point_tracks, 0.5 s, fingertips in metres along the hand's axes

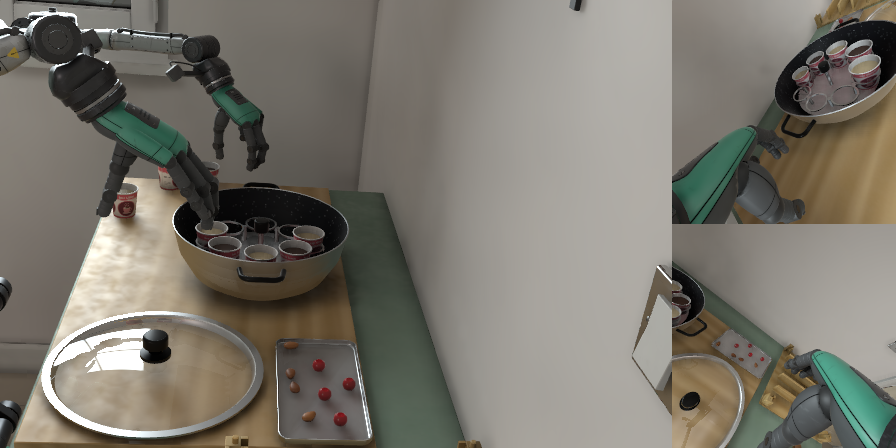R -209 -17 998, -9 90 42, 99 5 12, 96, tips 15 -12 123, 21 106 124, 4 106 125, -13 107 122, -28 104 102. L -196 -130 1691, -9 91 42, -86 -28 43, 64, tips 15 -7 125, 24 -86 126, 7 -86 126, -10 -41 66, -21 -39 59. Base. Camera 744, 9 -90 -42
0: (155.5, 109.7, 0.948)
1: (104.0, 206.3, 0.992)
2: (205.6, 211.1, 1.005)
3 thumb: (0.015, -0.012, 0.123)
4 index: (0.021, 0.106, 0.124)
5 middle: (0.004, 0.106, 0.125)
6 ring: (-0.013, 0.107, 0.122)
7 little: (-0.028, 0.104, 0.102)
10: (237.8, 98.1, 1.641)
11: (218.4, 151.9, 1.709)
12: (252.9, 162.3, 1.673)
13 thumb: (0.015, -0.007, 0.125)
14 index: (0.024, -0.086, 0.126)
15 middle: (0.007, -0.086, 0.126)
16 ring: (-0.010, -0.041, 0.066)
17 little: (-0.021, -0.039, 0.059)
base: (0.000, 0.000, 0.000)

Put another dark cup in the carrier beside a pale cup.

0: (155.3, 109.6, 0.948)
1: (103.9, 206.3, 0.991)
2: (205.5, 211.0, 1.005)
10: (211.7, 92.5, 1.738)
11: (194.1, 143.5, 1.806)
12: (226.1, 153.4, 1.770)
16 ring: (-0.010, -0.041, 0.065)
